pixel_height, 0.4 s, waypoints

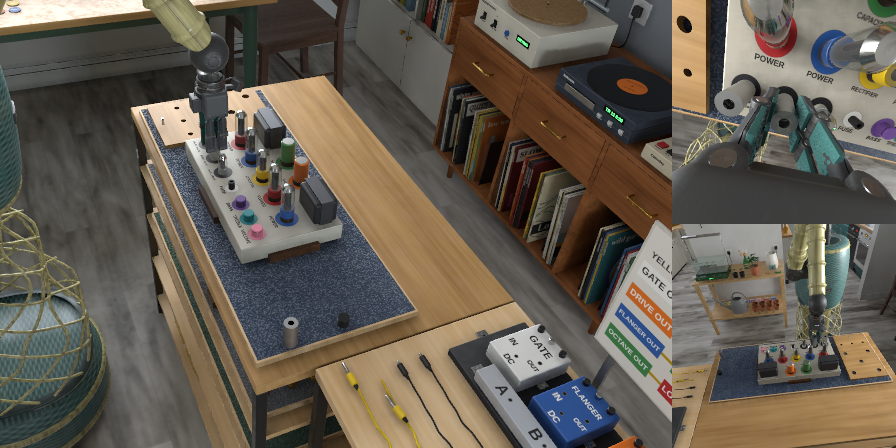R -210 976 1359, 1 100 0, 43 -1 -90, 25. Base. Camera 1096, 6 67 74, 100 -8 0

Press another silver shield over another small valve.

R214139119500500500488 B500500500
